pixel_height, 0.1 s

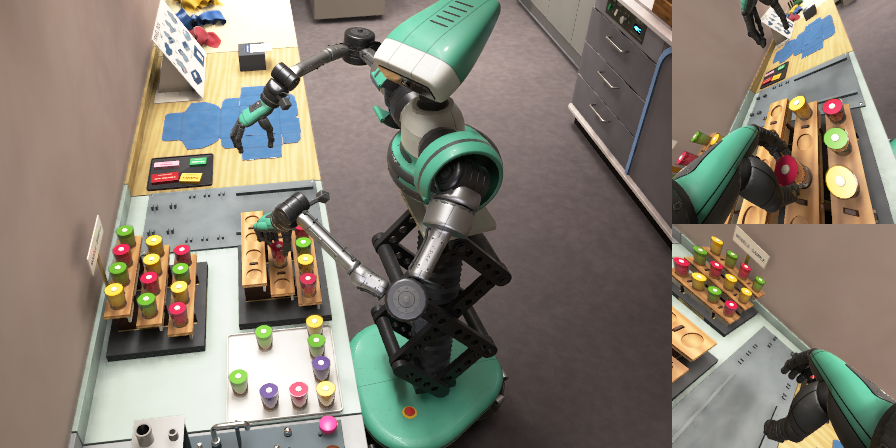R -254 1045 1641, 0 100 0, -98 0 -21, 69, tips 15 4 124, 21 89 126, 4 89 125, -13 89 122, -28 89 109. L -172 1139 1313, 0 100 1, 61 1 -79, 37, tips 15 -20 124, 24 -72 126, 6 -73 126, -10 -42 56, -22 -41 51. Base. Camera 1297, -1 63 78, 100 2 0

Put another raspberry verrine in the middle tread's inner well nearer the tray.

R254145253500500500501t500500500m500500500l500502500 L278246154500500500485t501488498i499505499m500507498r500500500l501500500
